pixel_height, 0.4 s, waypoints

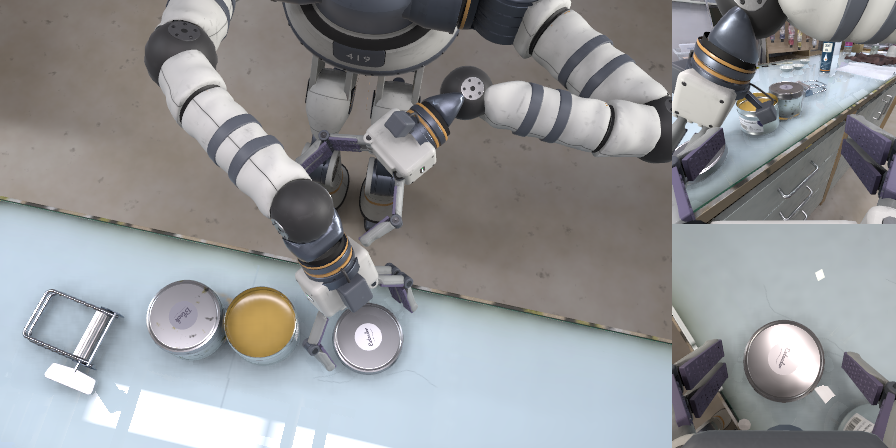R 50 806 153, 35 83 -42, -77 0 -64, 120. L -1 731 307, -77 24 -59, -61 0 79, 120. Camera 835, 1 93 36, 100 -1 0

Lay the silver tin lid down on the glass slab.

R357305103500500500500 L329204104500500499500
